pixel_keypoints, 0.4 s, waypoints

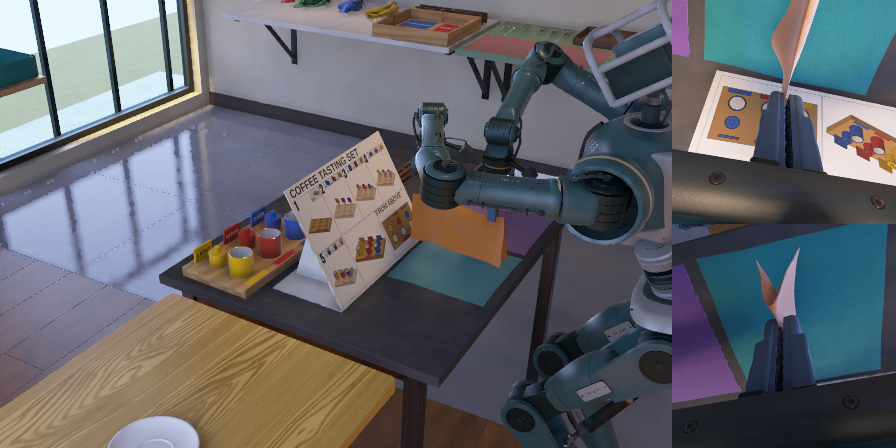R 366 -20 1839, 1 88 48, -52 41 -75, 2. L 226 -65 1924, 1 89 45, -53 39 -75, 2. Base. Camera 1007, 0 -88 -47

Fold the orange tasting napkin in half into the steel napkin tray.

R659416500657482502652490499 L593390500588462499594455502 B503433500
